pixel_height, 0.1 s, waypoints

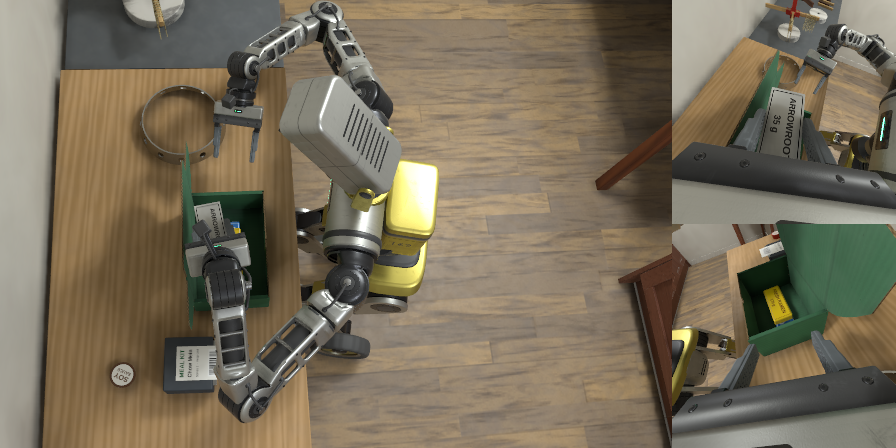R -65 1491 677, -8 57 -82, -100 0 9, 74. L -92 1276 418, -19 66 73, 97 0 25, 51. Base. Camera 1650, 11 94 32, 99 -12 0

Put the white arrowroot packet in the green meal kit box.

R233154159501499499500 L226227283501509500498 B500500500
